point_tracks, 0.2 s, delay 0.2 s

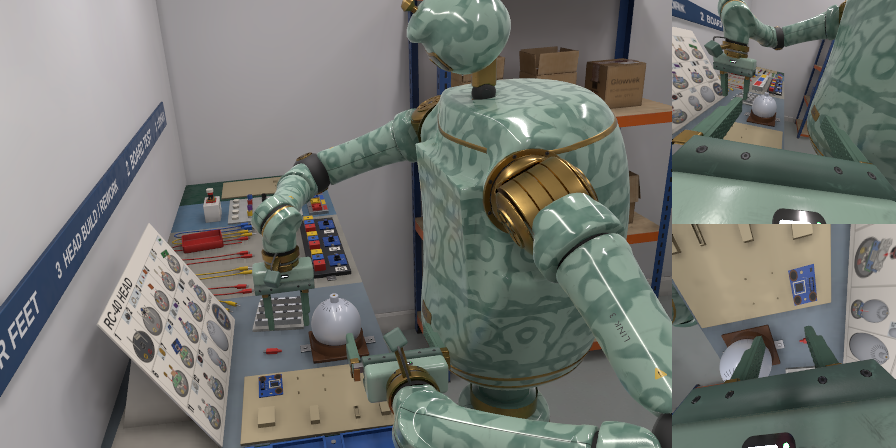R -92 187 1166, 7 93 36, -99 12 -9, 56. L 82 174 922, -13 -36 92, 99 -11 10, 110. Base. Camera 718, -7 -93 -37
0: (281.0, 263.5, 1.122)
1: (307.2, 317.0, 1.170)
2: (268.0, 322.2, 1.162)
10: (407.9, 383.9, 0.811)
11: (430.1, 331.1, 0.928)
12: (346.8, 342.1, 0.915)
base: (0.000, 0.000, 0.000)

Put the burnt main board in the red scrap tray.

0: (261.0, 309.3, 1.114)
1: (287.6, 361.7, 1.161)
2: (247.9, 366.9, 1.153)
10: (408.0, 383.8, 0.811)
11: (430.2, 331.1, 0.928)
12: (346.8, 341.9, 0.915)
